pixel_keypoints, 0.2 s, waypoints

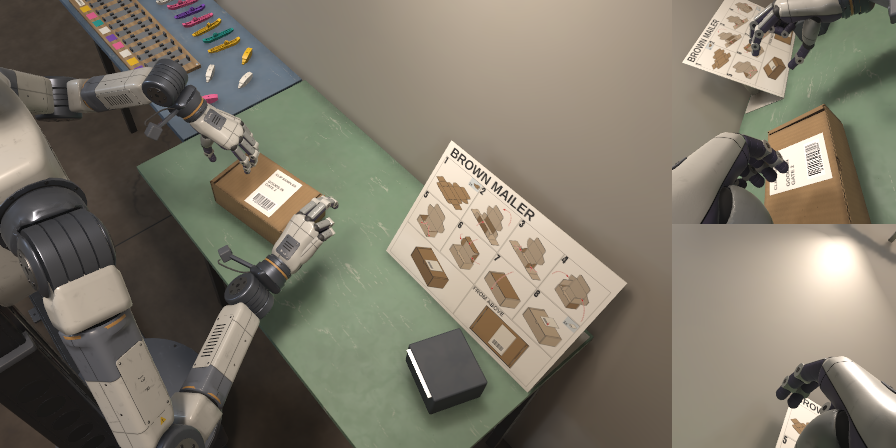R -24 -11 1214, 60 -31 74, 31 -76 -57, 60, tips 15 9 124, 24 84 125, 7 84 126, -10 40 66, -21 39 60. L -232 -135 1317, 5 52 85, -94 -26 22, 70, tips 15 -4 124, 21 -90 126, 4 -89 125, -12 -90 122, -28 -91 108. Base. Camera 1927, 0 -59 -81

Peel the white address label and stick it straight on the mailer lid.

R448519500482512499493469502t500500500i500500500m500500500r500500500l500500500 L367325506360380500397387508t500499500i500499500m500500500r500500500l500500500 B500500500
